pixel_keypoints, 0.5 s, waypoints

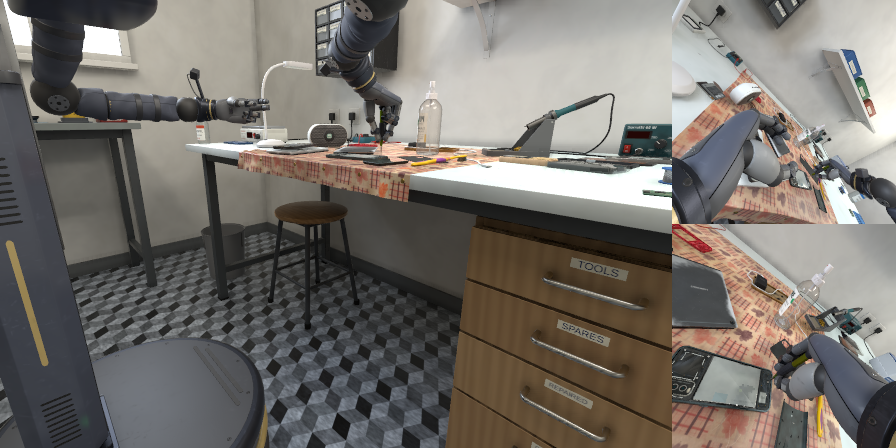R 113 -222 861, 10 91 39, 80 -31 52, 3, tips 15 38 124, 24 58 126, 6 54 124, -10 43 56, -22 41 51. L -228 -357 1013, 85 15 -50, -53 25 -81, 35, tips 15 -22 124, 24 -72 125, 6 -72 125, -10 -40 66, -22 -39 59. Base. Camera 856, 0 -96 -29

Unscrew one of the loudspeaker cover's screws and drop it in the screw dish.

R544292495543369499546368498t502508498i498491497m500500499r500500500l501499501 L395322500417320504428321496t500499500i500500500m500500500r500500500l500500499 B500500500
